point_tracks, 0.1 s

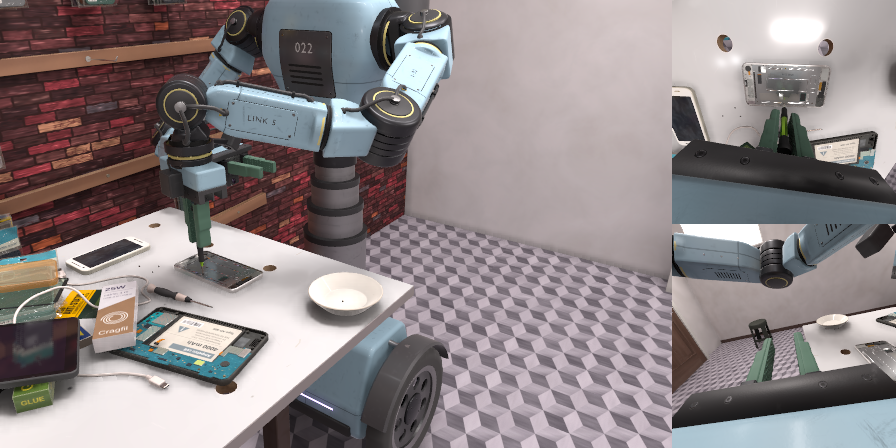R -136 -102 1022, 84 21 -50, -54 34 -77, 28. L -212 19 851, 0 92 40, 68 29 -68, 14. Camera 427, 0 -92 -39
0: (214.9, 158.6, 1.082)
1: (270.3, 164.8, 1.041)
2: (253.8, 171.7, 1.004)
10: (190.0, 160.7, 0.804)
11: (204.3, 238.6, 0.840)
12: (193.0, 231.9, 0.863)

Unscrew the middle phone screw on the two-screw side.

0: (215.0, 158.8, 1.082)
1: (270.4, 164.9, 1.041)
2: (253.7, 171.8, 1.004)
10: (189.3, 162.4, 0.805)
11: (202.9, 237.7, 0.849)
12: (192.2, 235.6, 0.856)
